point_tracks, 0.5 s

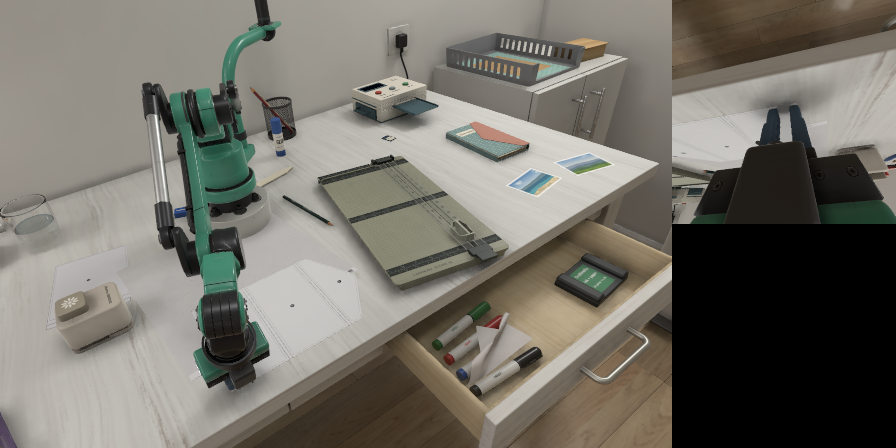R -126 196 552, -10 61 79, -84 37 -39, 12. Camera 1230, -9 -81 -58
0: (228.0, 337.7, 0.457)
1: (249.0, 368.4, 0.558)
2: (225.7, 381.1, 0.545)

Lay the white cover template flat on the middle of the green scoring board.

0: (211.4, 370.1, 0.426)
1: (245.7, 396.0, 0.527)
2: (219.3, 404.7, 0.520)
